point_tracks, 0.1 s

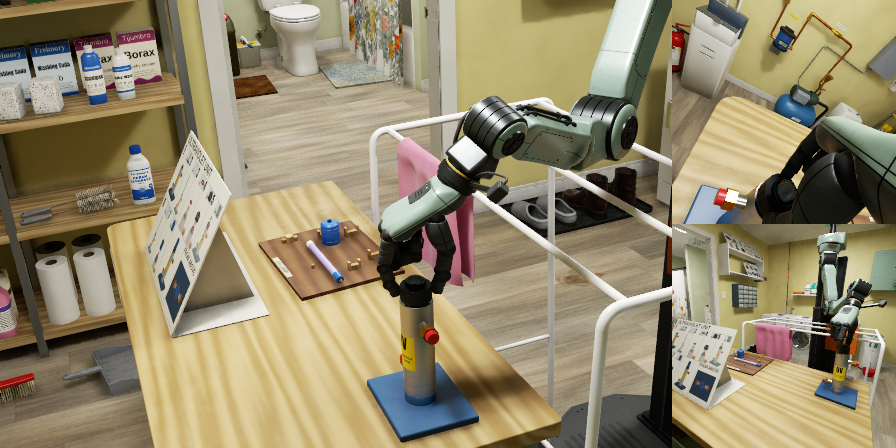R 118 91 1245, 8 91 41, -100 7 5, 25, tips 19 25 149, 20 86 150, 8 53 77, -13 50 69. Camera 830, -8 -90 -42
0: (410.5, 210.1, 1.196)
1: (429.4, 282.6, 1.244)
2: (399.1, 284.5, 1.246)
3: (0.019, 0.025, 0.149)
4: (0.020, 0.086, 0.150)
5: (0.008, 0.053, 0.077)
6: (-0.013, 0.050, 0.069)

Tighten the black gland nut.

0: (411.2, 210.0, 1.194)
1: (424.6, 284.4, 1.238)
2: (404.4, 282.2, 1.249)
3: (0.019, 0.028, 0.149)
4: (0.020, 0.083, 0.150)
5: (0.009, 0.053, 0.078)
6: (-0.013, 0.050, 0.070)
